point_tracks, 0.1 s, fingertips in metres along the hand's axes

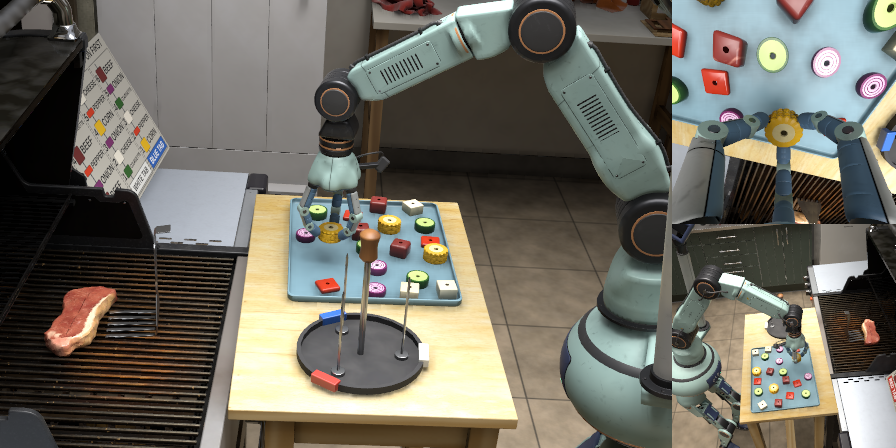R -8 6 1712, -5 88 47, -18 46 -87, 38, tips 0 -28 146, 22 13 146, -24 13 146. Base. Camera 1832, 6 -88 -47
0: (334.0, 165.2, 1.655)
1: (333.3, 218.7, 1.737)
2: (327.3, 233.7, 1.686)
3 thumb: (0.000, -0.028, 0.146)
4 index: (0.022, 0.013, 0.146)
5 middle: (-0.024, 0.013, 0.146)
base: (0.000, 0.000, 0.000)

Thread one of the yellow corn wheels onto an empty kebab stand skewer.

0: (336.4, 152.0, 1.612)
1: (334.0, 209.4, 1.687)
2: (331.5, 220.8, 1.649)
3 thumb: (0.000, -0.021, 0.144)
4 index: (0.013, 0.008, 0.142)
5 middle: (-0.015, 0.008, 0.143)
